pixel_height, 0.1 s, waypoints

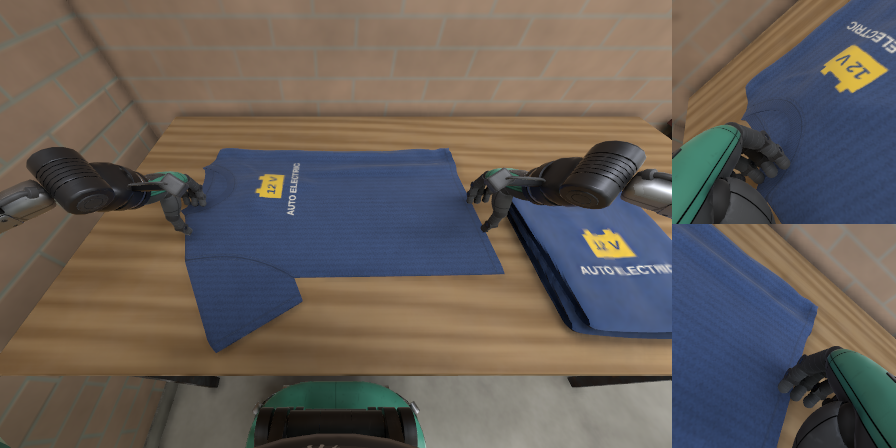R 303 393 327, 0 100 0, 0 0 100, 60, tips 15 9 124, 21 84 125, 4 84 125, -12 84 122, -28 87 110. L -301 397 322, 1 100 1, 0 1 -100, 60, tips 15 -9 124, 21 -84 125, 4 -84 125, -13 -85 122, -28 -87 109. Base. Head 0 42. Camera 446, 0 80 60, 100 0 0

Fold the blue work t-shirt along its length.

R479212051500499500501t500499500i500501500m500500500r500500500l500500500 L192216047499500501499t500501500i500500500m500500500r500500500l500500500 B500500500 E499500
